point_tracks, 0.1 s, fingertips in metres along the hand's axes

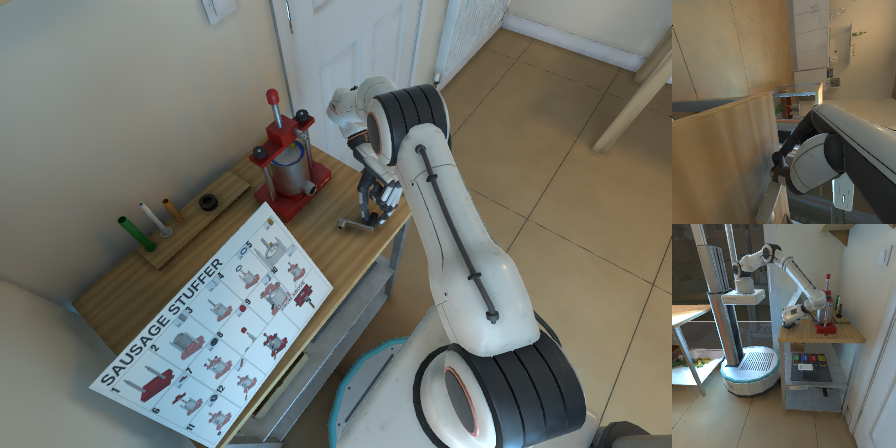R 102 -18 964, -21 93 30, 93 29 -22, 7, tips 22 46 176, 22 84 178, 10 64 89, -14 60 80, -31 59 72. Base. Camera 1614, -5 -51 -86
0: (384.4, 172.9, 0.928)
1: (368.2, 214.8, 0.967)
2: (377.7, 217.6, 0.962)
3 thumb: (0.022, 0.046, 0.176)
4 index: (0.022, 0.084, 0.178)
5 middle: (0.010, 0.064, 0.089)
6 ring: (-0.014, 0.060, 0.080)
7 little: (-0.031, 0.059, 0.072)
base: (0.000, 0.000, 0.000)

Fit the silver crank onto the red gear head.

0: (384.9, 168.7, 0.914)
1: (369.7, 211.9, 0.953)
2: (376.9, 214.0, 0.948)
3 thumb: (0.023, 0.059, 0.173)
4 index: (0.024, 0.072, 0.175)
5 middle: (0.010, 0.065, 0.089)
6 ring: (-0.014, 0.061, 0.079)
7 little: (-0.030, 0.059, 0.073)
